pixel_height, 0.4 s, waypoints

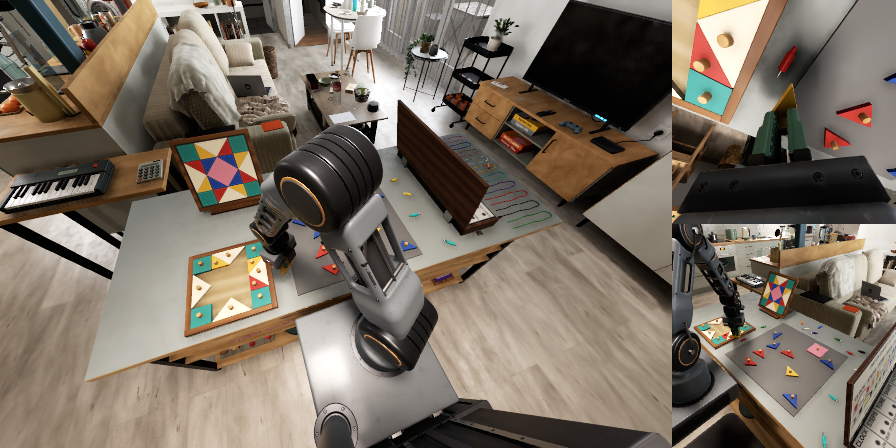R -165 643 323, 0 100 1, 48 -1 88, 12. Base. Camera 736, 0 81 59, 100 0 0

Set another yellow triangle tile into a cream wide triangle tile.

R255276083499448501488 B500500500
